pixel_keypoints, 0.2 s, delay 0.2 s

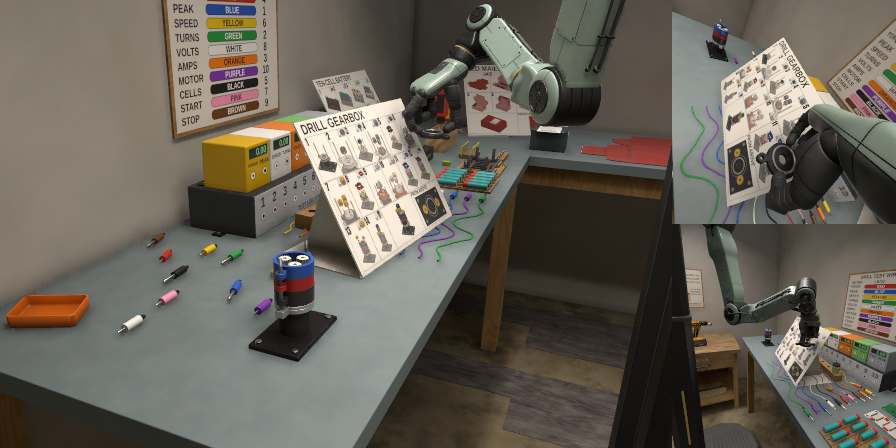R 215 -201 1297, 0 94 34, -96 9 -25, 31, tips 21 22 131, 22 90 132, 8 54 78, -13 50 69. Base. Camera 443, 1 -94 -34

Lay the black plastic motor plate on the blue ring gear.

R574270435579357433562357441t500504499i501496499m500500500r500500501 B500500500
